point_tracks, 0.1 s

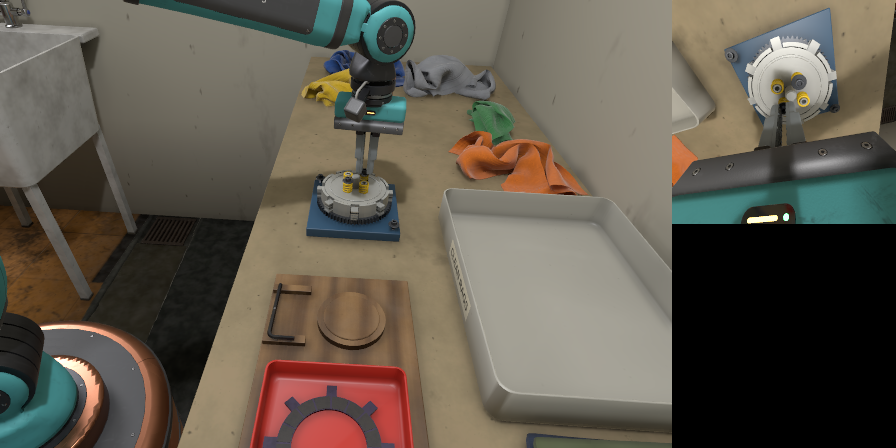R 51 -103 738, -4 79 61, -99 -11 8, 8. Camera 460, 4 -79 -61
0: (370.5, 97.8, 0.666)
1: (371.8, 165.2, 0.737)
2: (356.2, 163.6, 0.739)

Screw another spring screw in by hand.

0: (369.8, 97.8, 0.666)
1: (368.3, 166.4, 0.733)
2: (359.5, 162.4, 0.744)
